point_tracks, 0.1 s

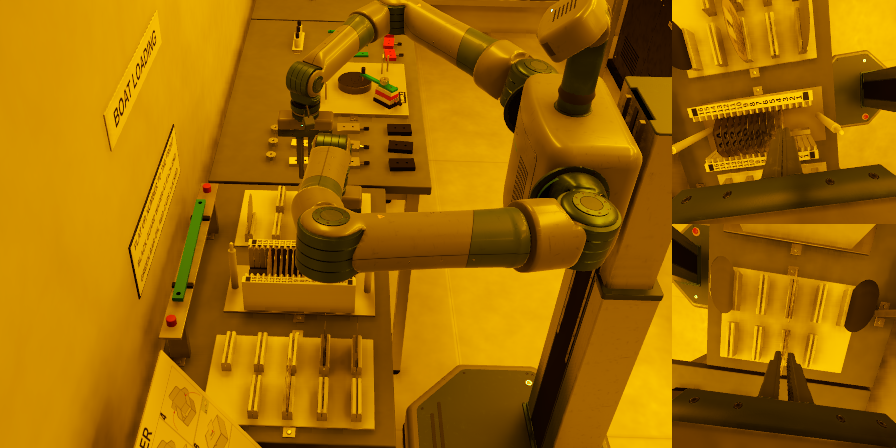R -74 -128 1877, -1 77 63, -100 -3 1, 11. L -18 61 1628, -3 77 63, 100 4 0, 0. Base. Camera 1191, 2 -77 -63
0: (304.7, 130.5, 1.801)
1: (311.5, 171.8, 1.877)
2: (299.1, 171.4, 1.878)
10: (328.4, 207.4, 1.552)
11: (331.4, 251.4, 1.628)
12: (322.2, 251.1, 1.628)
base: (0.000, 0.000, 0.000)

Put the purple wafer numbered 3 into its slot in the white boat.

0: (304.9, 130.8, 1.801)
1: (311.6, 172.0, 1.877)
2: (299.2, 171.7, 1.877)
10: (327.5, 211.0, 1.558)
11: (331.2, 254.8, 1.633)
12: (321.9, 254.5, 1.633)
